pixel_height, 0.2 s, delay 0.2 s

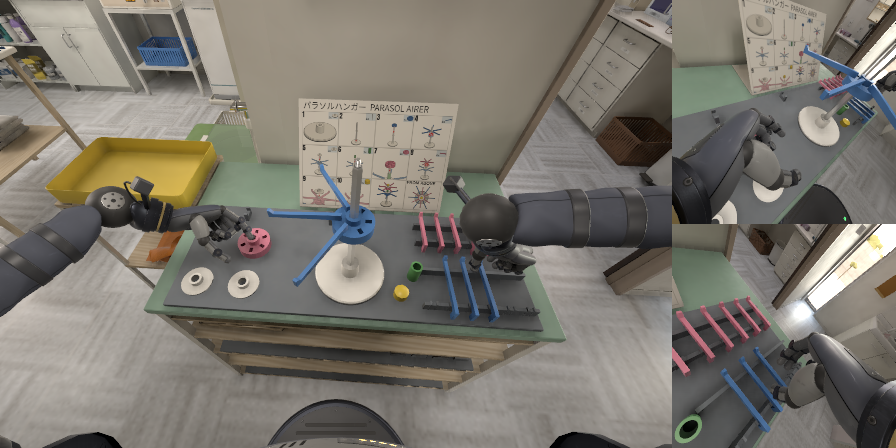R 307 492 295, -1 100 0, 95 0 30, 30, tips 15 24 124, 24 69 125, 7 69 125, -10 40 66, -22 39 59. L -209 483 335, 67 60 -44, -43 -17 -89, 38, tips 15 -10 124, 15 -83 126, 6 -44 74, -10 -40 66, -21 -39 60. Base. Head 0 51. Camera 627, 0 78 63, 100 0 0

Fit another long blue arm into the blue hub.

R497280092500541499501t500500500i500500500m500500500r500500500l501500499 L236244144500500500501t500500500i500500500m501500500r500499499l500500500 B500500500
